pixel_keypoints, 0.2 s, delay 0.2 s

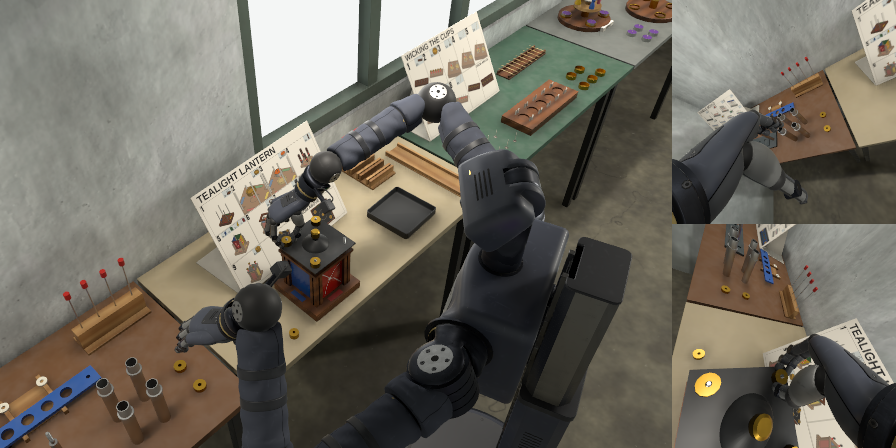R -120 37 1532, 1 71 70, -97 16 -15, 17, tips 15 30 124, 24 62 126, 6 62 125, -10 43 56, -22 42 51. L -203 221 1115, 0 71 70, 90 31 -32, 96, tips 15 12 123, 21 -106 124, 4 -106 125, -13 -107 122, -28 -104 102. Base. Camera 1287, 0 -71 -70

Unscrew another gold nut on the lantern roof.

R446467500452517502447525498t500516496i498492498m500494498r500499500l501500500 L376622500 B500500500
